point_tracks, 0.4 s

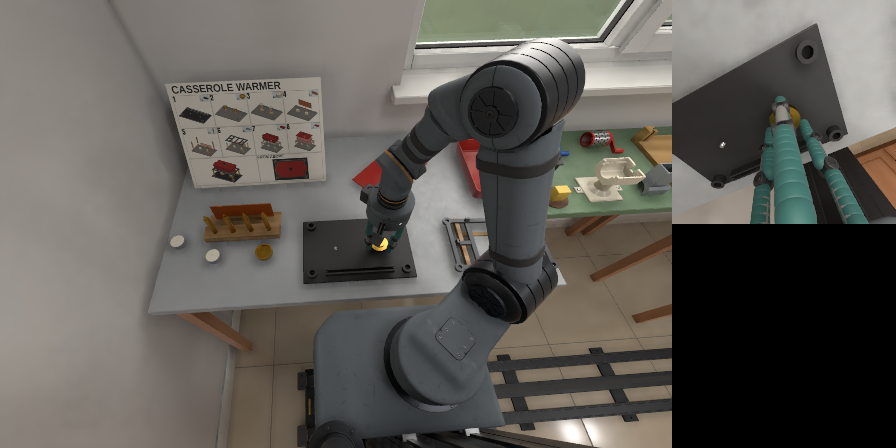R 119 49 778, 0 53 85, 94 -29 18, 46. Base. Head -4 58. Camera 1521, 0 -53 -85
0: (385.4, 216.7, 0.676)
1: (367.7, 244.6, 0.772)
2: (389.7, 237.3, 0.784)
base: (0.000, 0.000, 0.000)
head: (-0.071, 1.013)

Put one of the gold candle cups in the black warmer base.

0: (385.3, 217.2, 0.678)
1: (369.0, 244.5, 0.774)
2: (388.3, 238.1, 0.785)
head: (-0.072, 1.013)
